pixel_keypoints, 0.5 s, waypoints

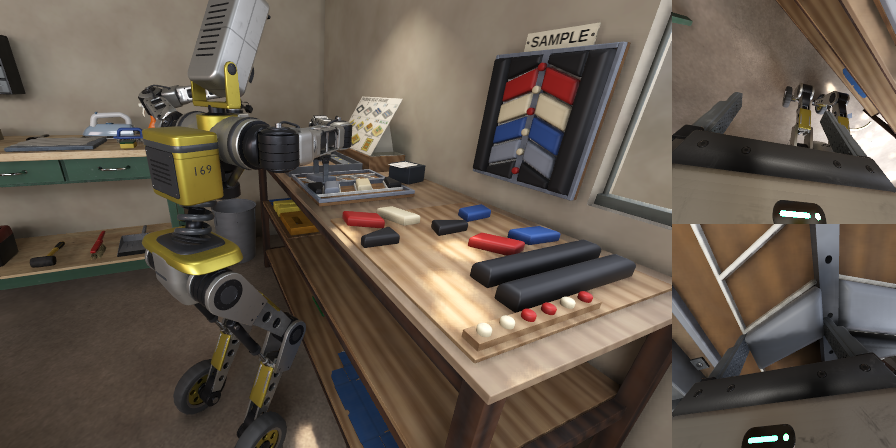R -62 -196 1292, 0 94 33, 38 30 -87, 99. L -387 -309 1230, -3 92 39, 79 26 -56, 110. Base. Camera 364, 3 -92 -39

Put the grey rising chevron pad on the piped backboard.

R483383499479424504490432495 L399333500 B500500500
